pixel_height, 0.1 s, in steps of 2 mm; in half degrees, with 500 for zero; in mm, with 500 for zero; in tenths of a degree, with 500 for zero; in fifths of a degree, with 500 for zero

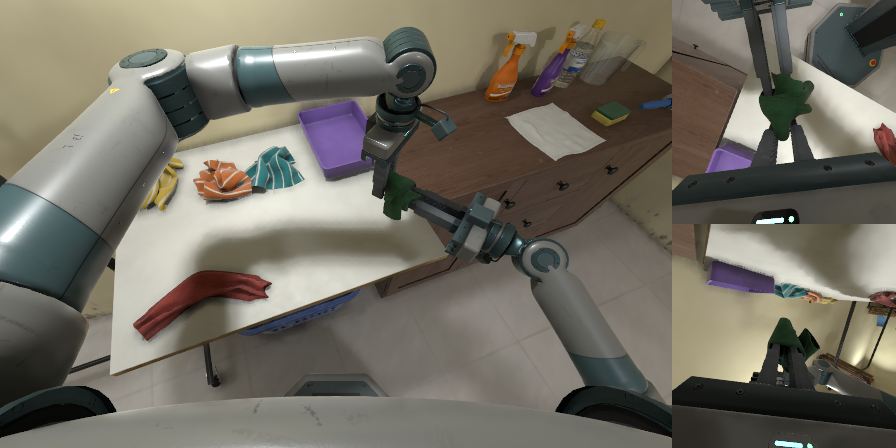R 139 461 382, -83 -1 56, -56 0 -83, 16. L 96 476 411, 0 100 0, -56 -1 -83, 20. Base. Head 0 56. Camera 1446, 0 83 56, 100 0 0

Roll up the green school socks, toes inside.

R404193493500499500493 L381187485501499499510 B500500500 E500500
